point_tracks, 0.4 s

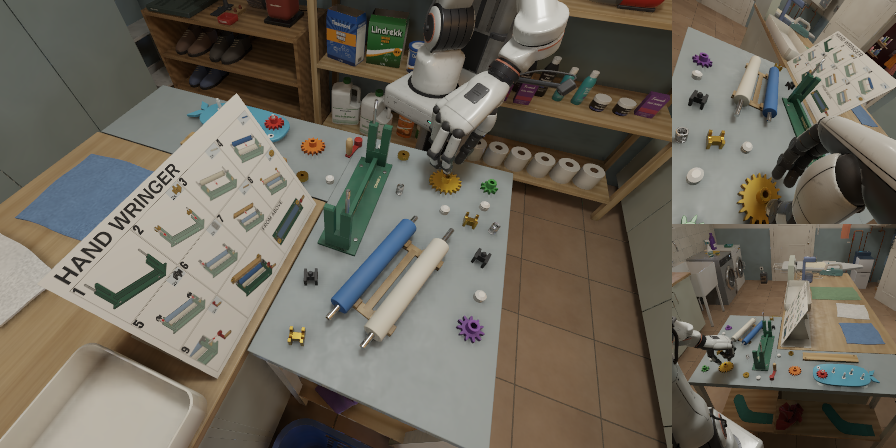R 285 -153 755, -1 59 81, -87 40 -30, 27, tips 21 42 177, 33 90 178, 9 91 178, -14 57 94, -30 55 85. Base. Camera 593, 0 -59 -81
0: (469.0, 117.8, 0.659)
1: (458.7, 157.1, 0.762)
2: (444.2, 163.6, 0.748)
3: (0.021, 0.042, 0.177)
4: (0.033, 0.090, 0.178)
5: (0.009, 0.091, 0.178)
6: (-0.014, 0.057, 0.094)
7: (-0.030, 0.055, 0.085)
base: (0.000, 0.000, 0.000)

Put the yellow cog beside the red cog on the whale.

0: (467.3, 122.8, 0.666)
1: (457.5, 161.0, 0.770)
2: (443.0, 167.6, 0.756)
3: (0.021, 0.041, 0.177)
7: (-0.030, 0.055, 0.084)
